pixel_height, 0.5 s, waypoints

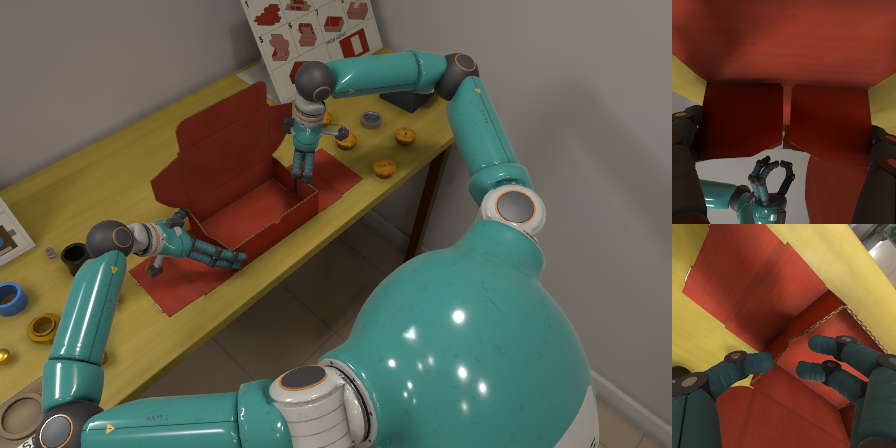R -34 792 801, -11 99 8, 0 8 -100, 24, tips 0 -18 127, 12 29 135, -12 18 129. L -202 840 641, 56 62 55, -70 0 71, 126, tips 0 86 138, 12 -81 142, -12 -85 140. Base. Camera 883, 4 78 63, 100 -5 0

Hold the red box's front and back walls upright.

R320154088505387494506t500493502i500494496m500505502 L213236040500500501500t500483508i500527509m500506503 B500500500
